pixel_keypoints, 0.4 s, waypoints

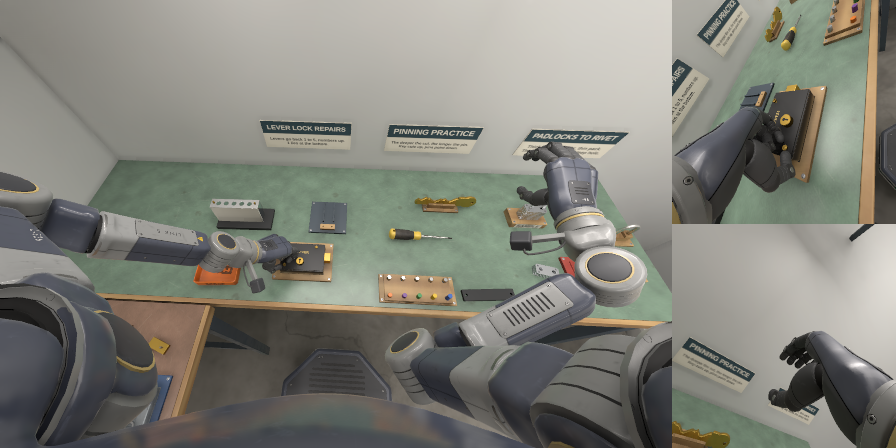R 382 -100 515, 8 -31 95, 7 -95 -31, 50, tips 15 14 124, 21 79 126, 4 79 125, -12 80 122, -28 82 109. L -152 119 757, 1 53 85, -78 53 -32, 6, tips 17 -32 106, 18 -63 108, 6 -43 71, -10 -40 64, -22 -40 57. Base. Head 3 58. Camera 739, 0 -53 -85

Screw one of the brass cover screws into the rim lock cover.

R736439500t500500500i500500500m500500500r500500500l500500499 L439532500446568493448551506t500501501i500501499m500500500r500500500l500500500 B500500500
